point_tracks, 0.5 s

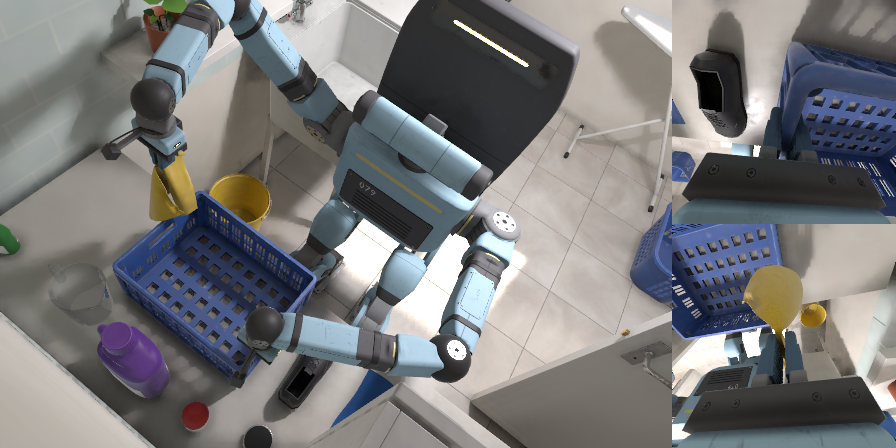R -368 -140 995, -20 49 85, -80 -58 15, 8. L -179 293 1089, -20 50 84, -80 -58 15, 10. Camera 2107, 20 -50 -84
0: (155.8, 118.9, 0.894)
1: (167.5, 161.0, 0.993)
2: (157.8, 153.7, 0.997)
10: (261.8, 333.0, 0.988)
11: (253.2, 344.4, 1.091)
12: (263.1, 352.4, 1.087)

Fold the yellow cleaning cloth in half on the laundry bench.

0: (175.4, 149.7, 0.921)
1: (183.7, 186.6, 1.021)
2: (176.7, 181.5, 1.024)
10: (261.7, 333.2, 0.988)
11: (254.8, 345.9, 1.091)
12: (261.4, 351.2, 1.088)
